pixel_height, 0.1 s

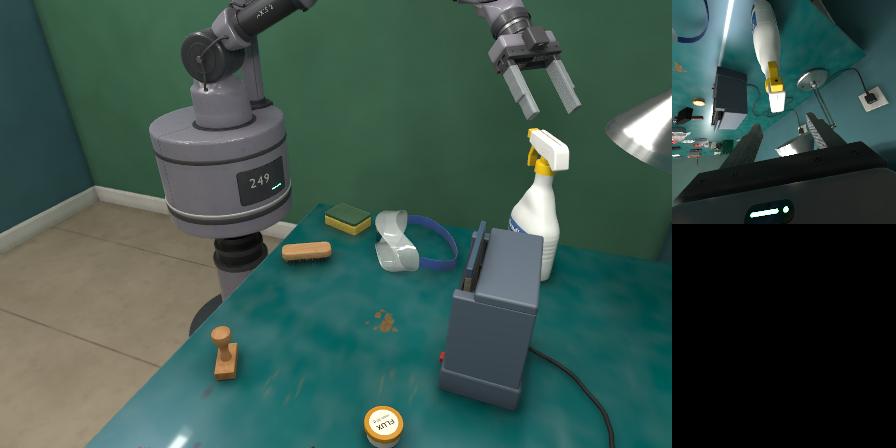R 362 240 780, 25 64 -73, 95 0 32, 75. Camera 556, -2 51 86, 100 4 0

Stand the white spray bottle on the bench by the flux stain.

R551107315500500500500
